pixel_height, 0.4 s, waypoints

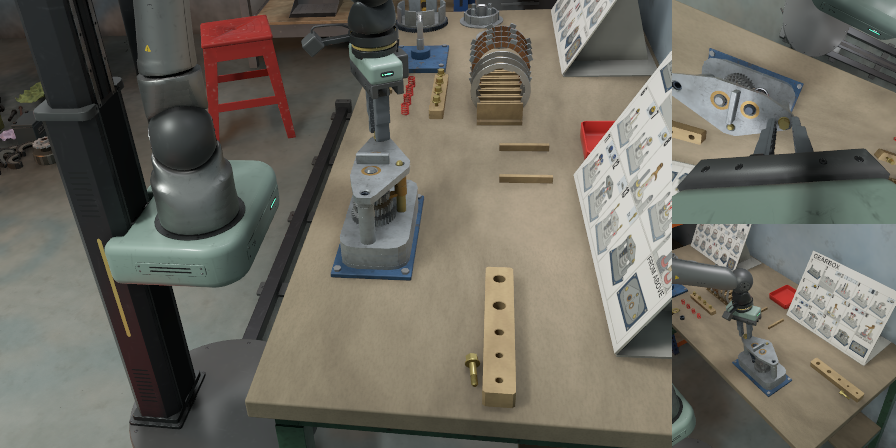R 22 496 1012, 0 100 0, -26 0 97, 22. Camera 638, -5 55 84, 100 9 0

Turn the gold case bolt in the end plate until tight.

R378127142500408500500
